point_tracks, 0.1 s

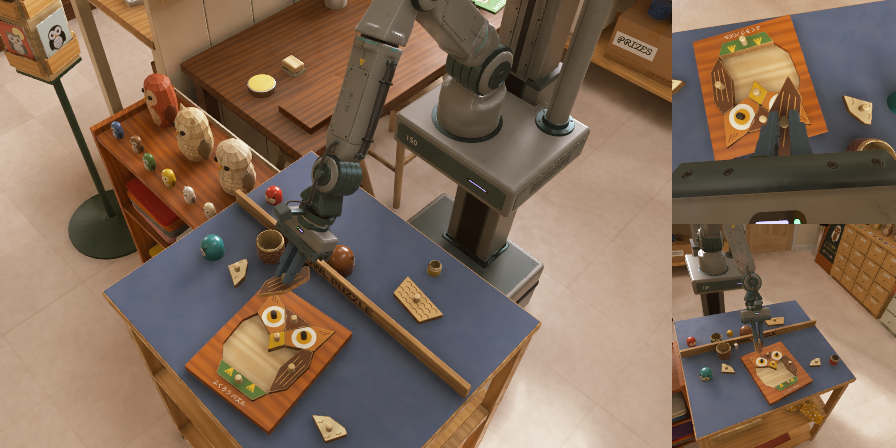R -95 95 1229, -43 81 40, -66 -59 47, 11. Camera 1144, 1 -63 -78
0: (311.1, 221.8, 1.180)
1: (289.8, 278.2, 1.222)
2: (279.6, 268.0, 1.236)

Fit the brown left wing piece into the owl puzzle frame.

0: (287.1, 231.5, 1.172)
1: (269.7, 289.3, 1.211)
2: (261.8, 283.7, 1.219)
